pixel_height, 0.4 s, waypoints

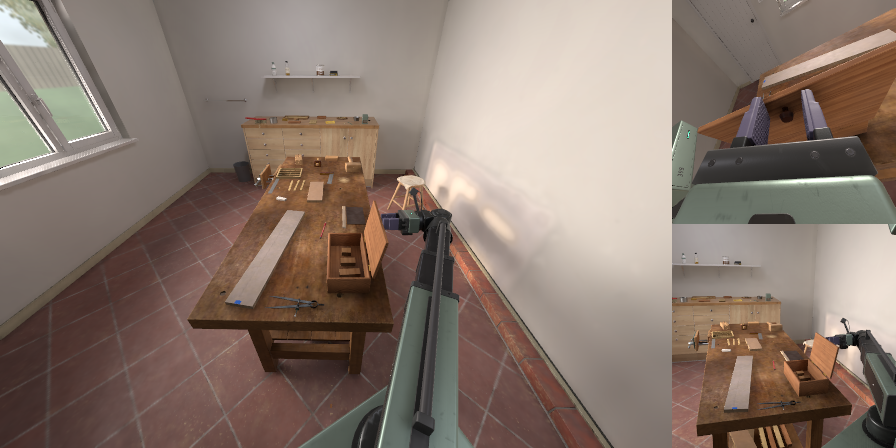R 172 439 645, -100 6 6, 7 25 97, 42. Base. Camera 659, 0 57 82, 100 0 0

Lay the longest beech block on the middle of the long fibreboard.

R392221220500505500510 B500500500
